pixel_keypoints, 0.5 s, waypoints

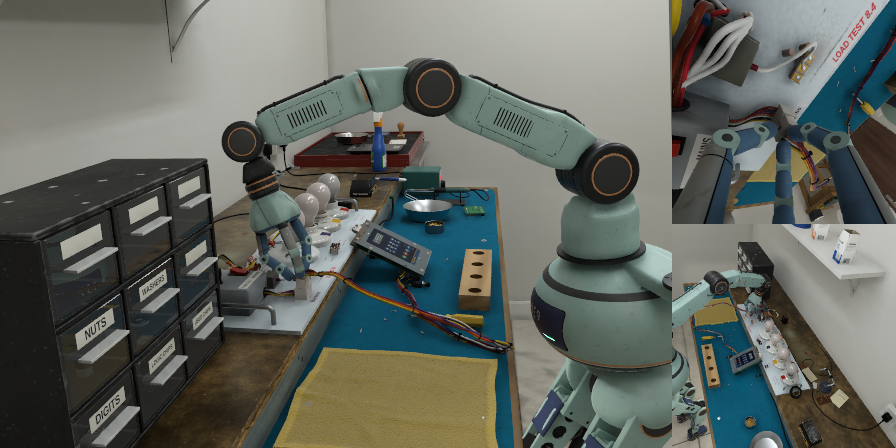R -71 84 1188, 37 92 12, 90 -33 -27, 14, tips 0 -17 147, 10 7 145, -13 7 146. Base. Camera 1385, -4 -96 -27

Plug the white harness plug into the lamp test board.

R430447486430547496466537484t500486500i521509503m485510501
